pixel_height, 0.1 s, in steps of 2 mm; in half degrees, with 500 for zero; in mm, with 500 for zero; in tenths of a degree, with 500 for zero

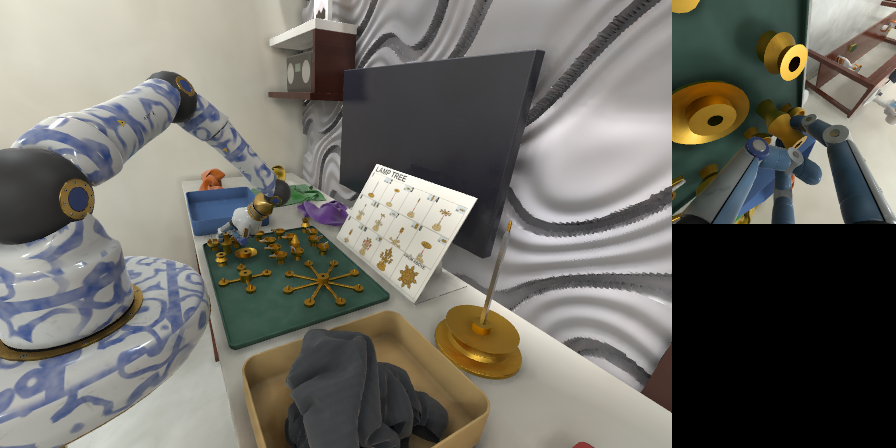R -323 420 853, -68 69 23, -65 -72 22, 26, tips 0 28 103, 15 7 148, -16 7 148. Base. Camera 1255, 1 39 92, 100 -4 0

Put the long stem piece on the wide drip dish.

R227236421500500500482t500500499i482495491m518495492 B500500500
